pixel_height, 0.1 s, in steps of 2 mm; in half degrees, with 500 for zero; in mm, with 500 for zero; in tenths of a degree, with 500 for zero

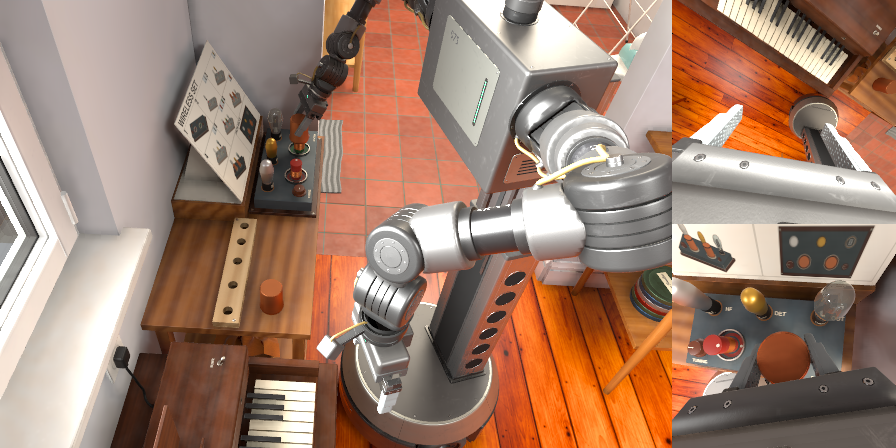R -57 1034 1388, -48 87 -14, -29 0 96, 55. L 105 774 423, 0 100 0, -28 0 96, 110. Base. Camera 1941, 5 73 69, 100 -6 0

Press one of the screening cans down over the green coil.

R296131442500500500489 L371370584 B500500500
